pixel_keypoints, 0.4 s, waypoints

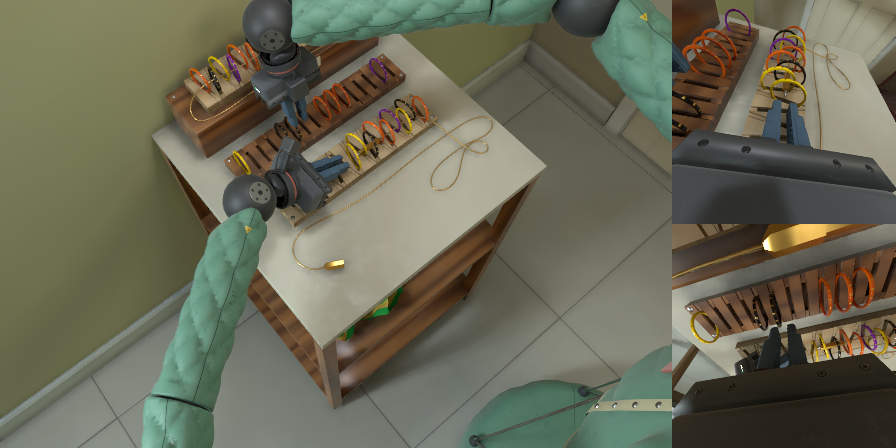R -71 -199 1121, 15 55 82, 79 -57 23, 11. L 6 -110 1129, 71 -35 61, 63 70 -34, 10. Camera 1017, -2 -42 -91

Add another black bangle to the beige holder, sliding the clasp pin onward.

R434258512445340507458327508 L453440500509420499497401500
